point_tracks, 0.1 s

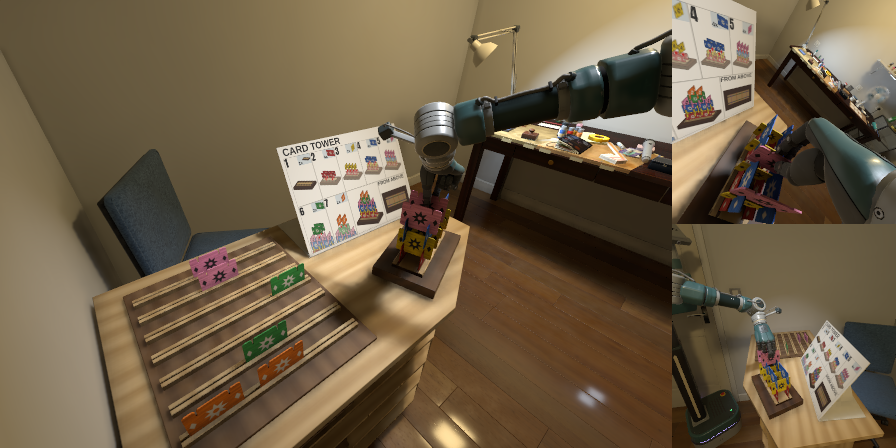R 216 -58 708, 0 80 60, 58 -49 66, 0, tips 15 41 124, 24 53 126, 6 54 125, -10 43 56, -22 42 51. Base. Camera 544, 2 -83 -56
0: (438.2, 149.5, 0.636)
1: (426.0, 200.0, 0.701)
2: (429.2, 196.3, 0.714)
3: (0.015, 0.041, 0.124)
4: (0.024, 0.053, 0.126)
5: (0.006, 0.054, 0.125)
6: (-0.010, 0.043, 0.056)
7: (-0.022, 0.042, 0.051)
base: (0.000, 0.000, 0.000)

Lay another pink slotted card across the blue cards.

0: (437.6, 151.4, 0.638)
1: (425.6, 201.6, 0.704)
2: (428.8, 197.8, 0.717)
3: (0.016, 0.055, 0.120)
4: (0.023, 0.046, 0.123)
5: (0.005, 0.049, 0.123)
6: (-0.010, 0.044, 0.055)
7: (-0.021, 0.042, 0.051)
